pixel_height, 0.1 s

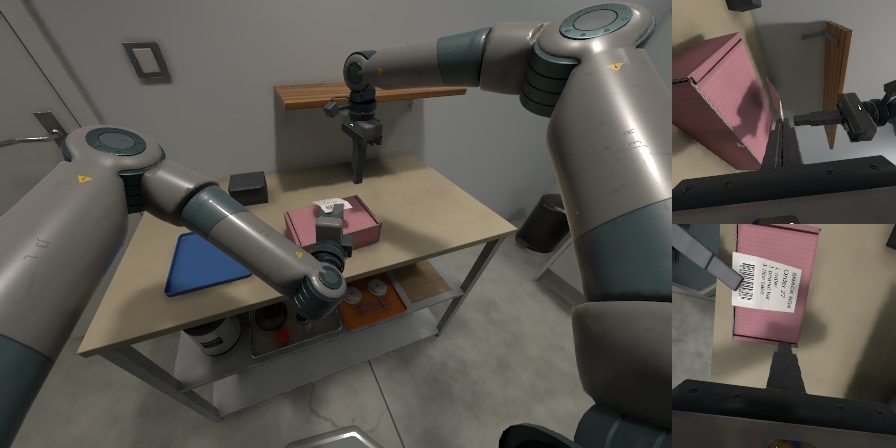R 62 329 586, 0 100 0, -39 0 92, 0. L 6 347 462, 13 12 98, 2 -99 12, 0. Base. Camera 485, 0 65 76, 100 0 0

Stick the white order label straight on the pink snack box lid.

R348183145500500500500 L337215120500499500499 B500500500
